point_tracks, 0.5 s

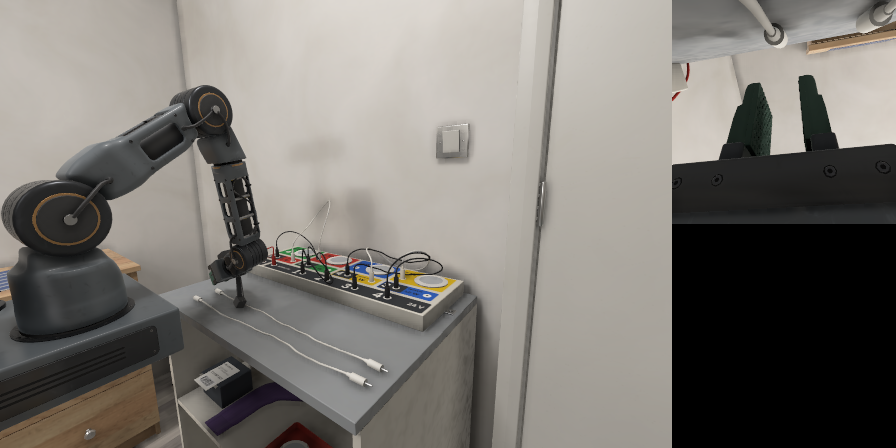R -337 151 902, -63 40 66, -66 16 -73, 26. Base. Camera 1140, -3 -98 -18
0: (236.4, 261.8, 0.823)
1: (226.2, 272.9, 0.919)
2: (211.4, 277.4, 0.886)
base: (0.000, 0.000, 0.000)

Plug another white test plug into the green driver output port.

0: (236.2, 266.3, 0.825)
1: (225.4, 277.2, 0.919)
2: (212.0, 281.4, 0.889)
